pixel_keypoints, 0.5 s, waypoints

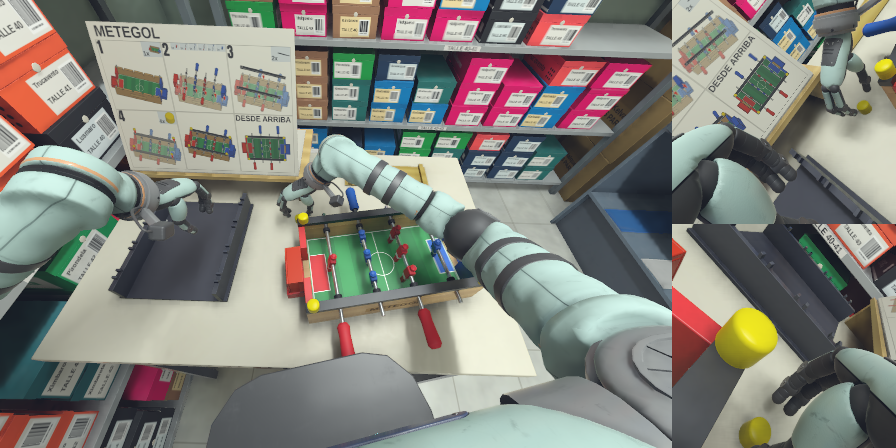R -96 -29 648, -2 57 82, -100 -2 -1, 36, tips 13 15 105, 18 64 105, 3 64 105. L -250 -10 466, -2 57 82, -22 80 -56, 34, tips 13 -16 105, 18 -63 106, 3 -63 105. Base. Head -12 49. Camera 553, 2 -57 -82

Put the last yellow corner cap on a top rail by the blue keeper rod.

R456431499474482500449481499t500500500i500500500m500500500 L330417502356510498373472505t500500500i500500500m500500500 B500500500
